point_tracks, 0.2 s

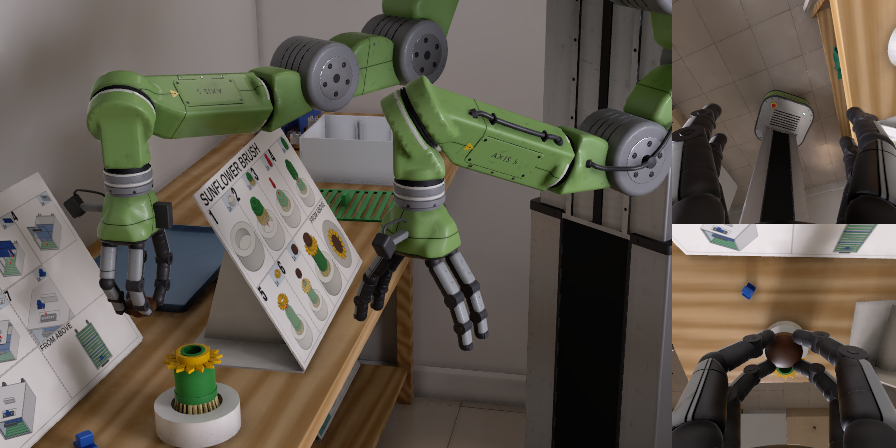R -253 98 1441, 2 94 34, 25 -33 91, 17, tips 19 -17 146, 18 17 145, -18 17 145, -18 -17 145. L 101 115 1354, 3 94 34, -81 -18 56, 126, tips 18 74 147, 18 -74 147, -18 -74 147, -18 74 147. Base. Camera 757, -3 -94 -34
0: (130.5, 211.0, 1.400)
1: (132.3, 304.9, 1.424)
2: (144.2, 293.5, 1.458)
3: (0.019, -0.017, 0.146)
4: (0.018, 0.017, 0.145)
5: (-0.018, 0.017, 0.145)
6: (-0.018, -0.017, 0.145)
10: (418.4, 225.4, 1.312)
11: (368.8, 305.0, 1.395)
12: (471.5, 332.8, 1.313)
13: (0.018, 0.074, 0.147)
14: (0.018, -0.074, 0.147)
15: (-0.018, -0.074, 0.147)
16: (-0.018, 0.074, 0.147)
base: (0.000, 0.000, 0.000)

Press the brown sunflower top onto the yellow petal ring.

0: (165.7, 216.8, 1.391)
1: (169.9, 308.6, 1.422)
2: (176.5, 301.7, 1.442)
3: (0.018, 0.001, 0.138)
4: (0.020, -0.009, 0.132)
5: (-0.016, -0.009, 0.133)
6: (-0.016, 0.010, 0.132)
10: (419.1, 225.0, 1.313)
11: (369.4, 304.6, 1.395)
12: (472.1, 332.5, 1.313)
